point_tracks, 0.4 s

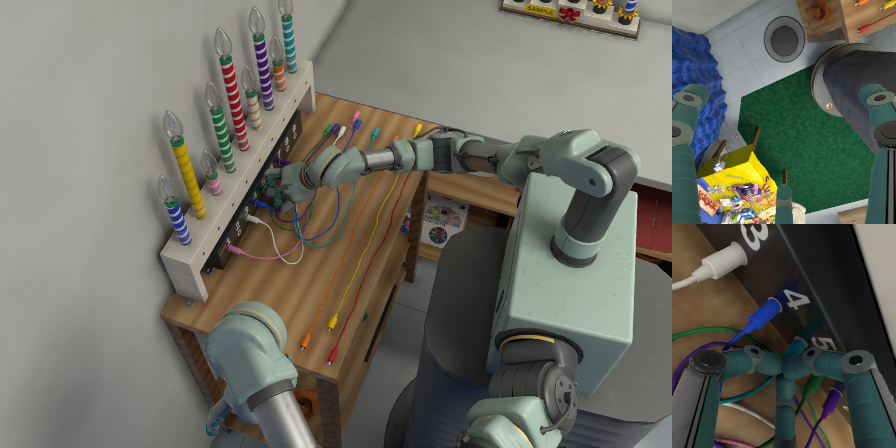R -146 -77 1617, -59 18 79, 5 -96 26, 1, tips 0 -9 132, 6 3 129, -8 6 133. L -96 273 962, 3 58 82, 27 -79 55, 142, tips 0 82 147, 71 -41 147, -71 -41 147. Base. Camera 1303, -3 -58 -82
0: (301.5, 179.4, 1.523)
1: (274.0, 195.3, 1.615)
2: (274.7, 186.9, 1.620)
3: (0.000, -0.009, 0.132)
4: (0.006, 0.003, 0.129)
5: (-0.008, 0.006, 0.133)
10: (257.9, 380.8, 0.864)
11: (285.8, 362.0, 1.006)
12: (248.5, 469.0, 0.917)
13: (0.000, 0.082, 0.147)
14: (0.071, -0.041, 0.147)
15: (-0.071, -0.041, 0.147)
base: (0.000, 0.000, 0.000)

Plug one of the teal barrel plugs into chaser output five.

0: (296.5, 177.1, 1.526)
1: (269.3, 192.7, 1.618)
2: (269.9, 184.8, 1.623)
3: (0.000, -0.001, 0.127)
4: (-0.001, -0.001, 0.125)
5: (0.002, -0.002, 0.124)
10: (257.2, 380.8, 0.864)
11: (285.3, 362.1, 1.007)
12: (248.1, 469.0, 0.918)
